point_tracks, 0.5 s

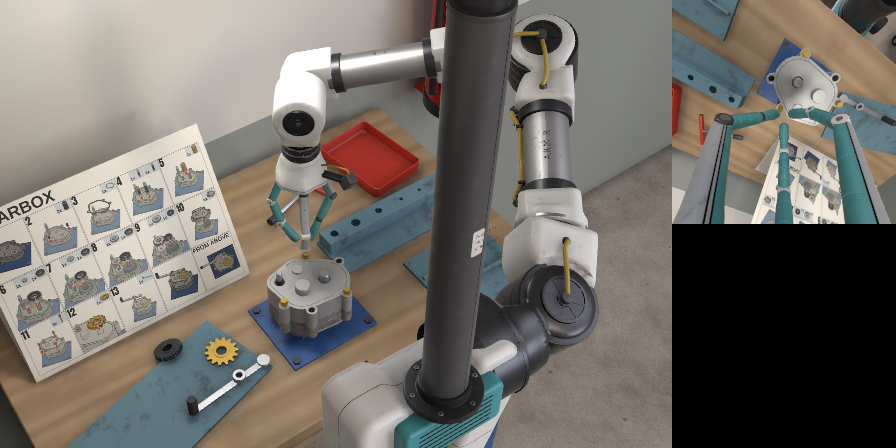R -55 25 1577, -1 67 74, -80 44 -41, 15, tips 0 -14 200, 13 7 200, -12 7 199. Base. Camera 1342, 1 -68 -74
0: (300.9, 188.1, 1.488)
1: (310.8, 233.1, 1.584)
2: (293.8, 242.3, 1.569)
3: (0.000, -0.014, 0.200)
4: (0.013, 0.007, 0.200)
5: (-0.012, 0.007, 0.199)
base: (0.000, 0.000, 0.000)

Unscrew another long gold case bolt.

0: (303.0, 197.7, 1.513)
1: (314.1, 243.9, 1.605)
2: (294.3, 248.4, 1.598)
4: (0.012, 0.007, 0.200)
